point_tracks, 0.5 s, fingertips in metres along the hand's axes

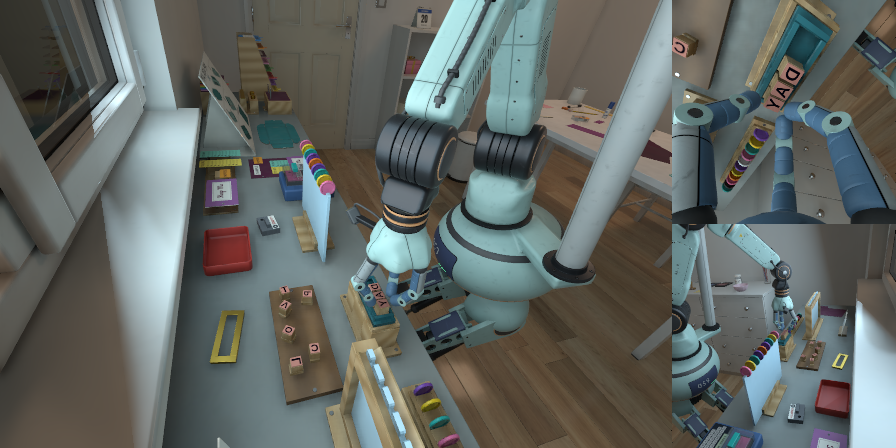R 90 116 524, -1 80 60, 96 -15 22, 18, tips 0 -34 147, 8 4 147, -7 4 147. Camera 515, 8 -80 -59
0: (400.0, 236.8, 0.452)
1: (379.1, 295.9, 0.520)
2: (400.7, 291.2, 0.529)
3 thumb: (0.000, -0.034, 0.147)
4 index: (0.008, 0.004, 0.147)
5 middle: (-0.007, 0.004, 0.147)

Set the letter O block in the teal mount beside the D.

0: (328.6, 240.4, 0.433)
1: (313.2, 297.6, 0.505)
2: (336.6, 300.8, 0.502)
4 index: (0.007, 0.004, 0.146)
